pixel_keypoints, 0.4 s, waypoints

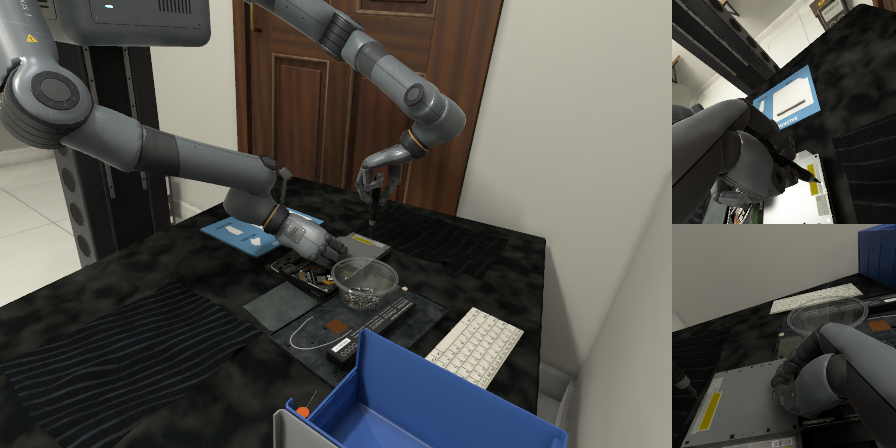R 5 57 861, 59 41 70, 58 39 -72, 0, tips 17 42 123, 24 54 125, 6 44 71, -13 41 63. L 91 -58 904, -12 91 39, 95 23 -24, 8, tips 17 -34 123, 25 -58 124, 6 -59 124, -14 -43 56. Base. Camera 960, 7 -90 -44

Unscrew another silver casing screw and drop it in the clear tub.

R465506501498535503505543498t499500500i500498499m500500500r500500500 L548382500543462502535460500t504465483i499518492m500520488r500500500 B500500500
